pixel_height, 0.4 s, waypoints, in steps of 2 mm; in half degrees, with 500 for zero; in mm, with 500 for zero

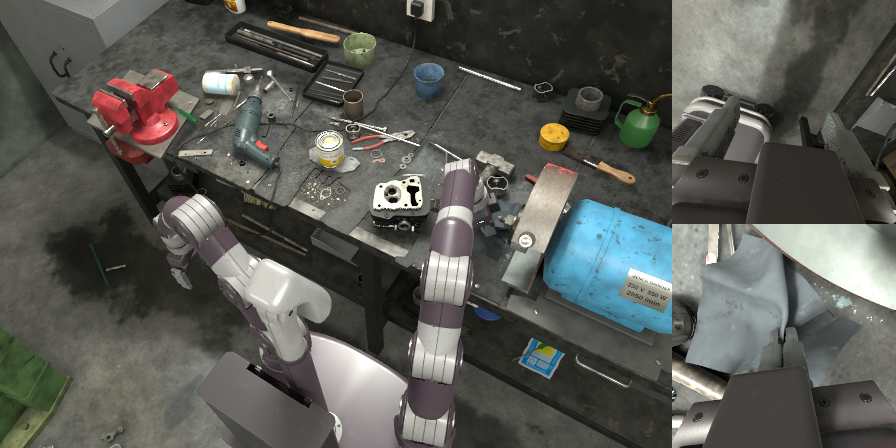R 275 1119 772, 39 92 1, 4 -1 -100, 6. L -506 1301 807, 0 100 0, 36 0 93, 94. Camera 1763, -7 81 58, 100 8 0

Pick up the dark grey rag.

R488219338500500500496 L195268231
